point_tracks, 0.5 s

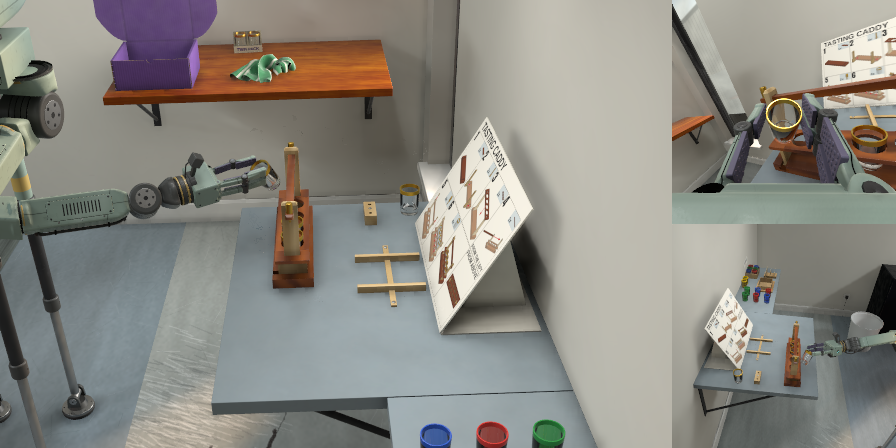R -183 -119 1786, 89 -29 34, 45 65 -62, 45. Base. Camera 942, -2 -87 -49
0: (200.2, 183.8, 1.745)
1: (246.4, 159.9, 1.806)
2: (257.7, 177.7, 1.766)
base: (0.000, 0.000, 0.000)

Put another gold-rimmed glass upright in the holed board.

0: (203.6, 194.7, 1.754)
1: (249.8, 171.1, 1.814)
2: (260.3, 187.5, 1.778)
